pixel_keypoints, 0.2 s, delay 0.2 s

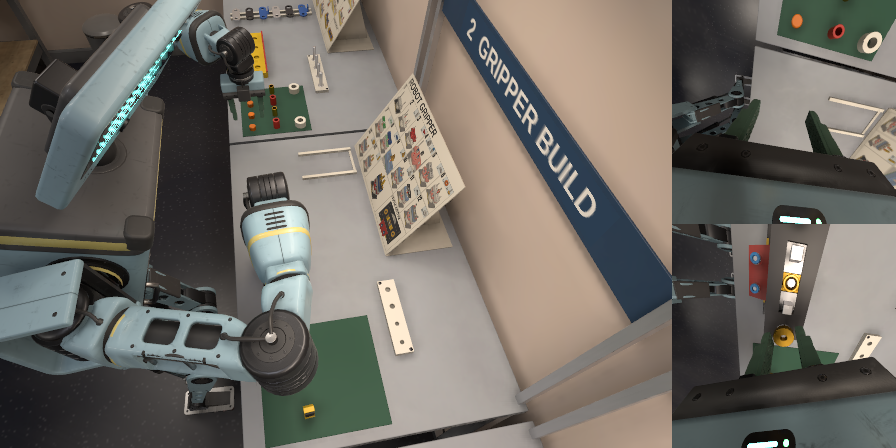R -131 62 944, -3 58 82, 85 -42 32, 32. L -249 -314 1188, -2 58 82, 98 -13 12, 64. Base. Camera 971, 3 -57 -82

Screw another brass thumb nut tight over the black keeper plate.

R437493500435551495448527505 L405280500 B500500500
